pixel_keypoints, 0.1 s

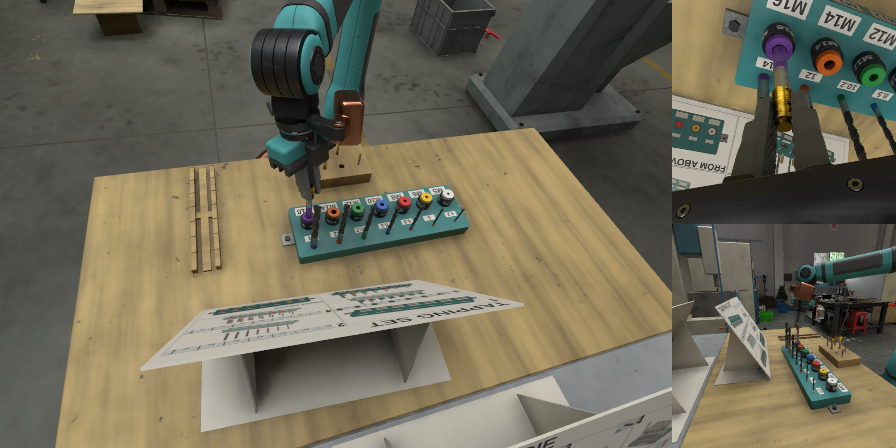R -47 -63 622, 8 70 71, 68 -56 47, 12. Camera 627, 11 -55 -83

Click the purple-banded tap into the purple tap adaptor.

R463367512469455515477448506
